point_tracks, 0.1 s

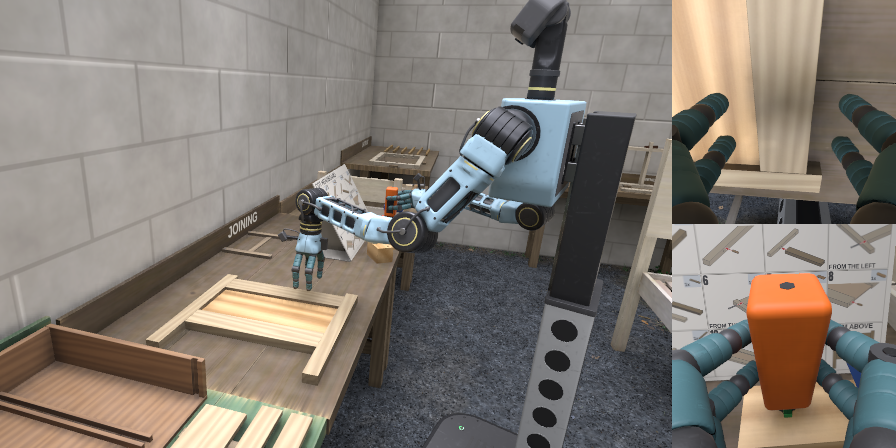R 212 -86 1670, -92 11 37, 33 -28 90, 35, tips 18 -24 129, 19 27 131, -19 28 131, -19 -24 130. L -77 152 1221, -6 97 24, 26 -22 94, 79, tips 19 47 131, 19 -48 131, -19 -47 131, -19 47 131. Base. Camera 1376, 4 -95 -31
0: (422.3, 196.4, 1.625)
1: (389.2, 202.1, 1.645)
2: (392.4, 198.8, 1.694)
3: (0.018, -0.024, 0.129)
4: (0.019, 0.027, 0.131)
5: (-0.019, 0.028, 0.131)
6: (-0.019, -0.024, 0.130)
10: (309.3, 236.2, 1.192)
11: (312.7, 272.0, 1.267)
12: (301.4, 283.9, 1.174)
13: (0.019, 0.047, 0.131)
14: (0.019, -0.048, 0.131)
15: (-0.019, -0.047, 0.131)
16: (-0.019, 0.047, 0.131)
base: (0.000, 0.000, 0.000)

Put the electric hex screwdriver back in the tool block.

0: (422.3, 196.2, 1.624)
1: (389.2, 202.1, 1.643)
2: (392.5, 198.5, 1.695)
3: (0.017, -0.027, 0.129)
4: (0.019, 0.030, 0.131)
5: (-0.019, 0.031, 0.131)
6: (-0.019, -0.027, 0.130)
10: (309.3, 236.2, 1.191)
11: (312.7, 272.0, 1.267)
12: (301.4, 283.9, 1.174)
13: (0.019, 0.048, 0.131)
16: (-0.019, 0.048, 0.131)
